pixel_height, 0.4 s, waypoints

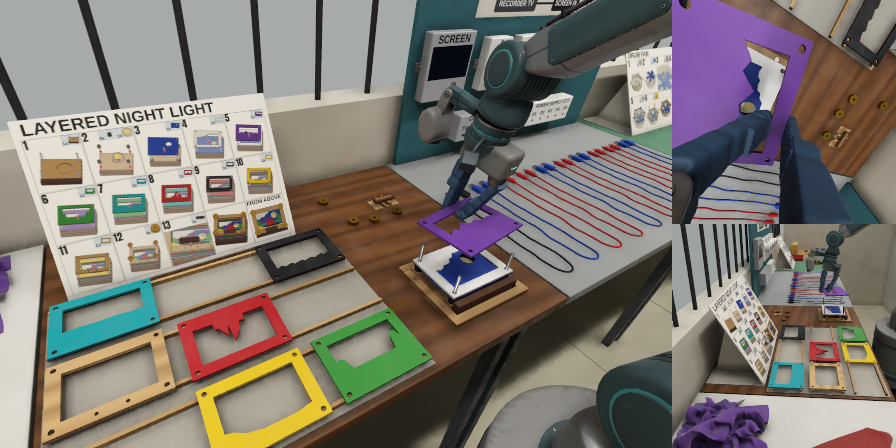R 230 364 575, -13 98 14, -60 -19 77, 16. Base. Camera 503, 3 59 81, 100 -5 0

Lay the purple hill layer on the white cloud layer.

R458216107501517498484 B500500500
